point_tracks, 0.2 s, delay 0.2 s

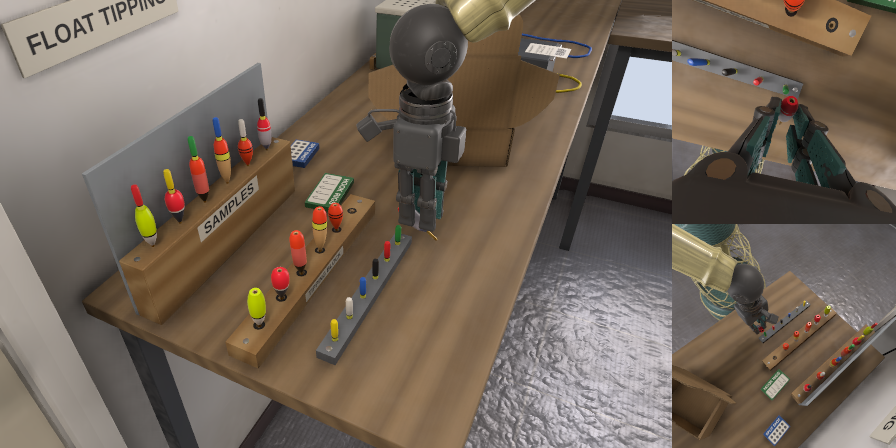R 119 -20 747, 6 79 61, 45 -57 69, 19. Camera 1333, -3 -78 -62
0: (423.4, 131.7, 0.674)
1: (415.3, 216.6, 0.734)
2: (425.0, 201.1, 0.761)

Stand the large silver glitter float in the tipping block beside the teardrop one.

0: (429.3, 126.2, 0.678)
1: (397.0, 201.0, 0.751)
2: (405.9, 188.5, 0.774)
